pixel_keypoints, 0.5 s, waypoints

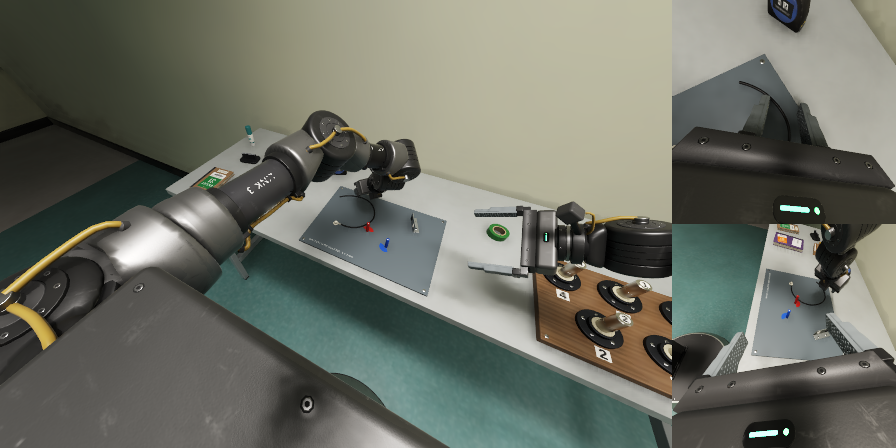R 305 31 484, -74 -2 67, 29 -91 29, 110. L 99 -127 833, -23 2 97, 94 -26 23, 40. Camera 601, 0 -65 -76

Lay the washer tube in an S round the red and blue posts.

R718526500 L536448540531453535516458536
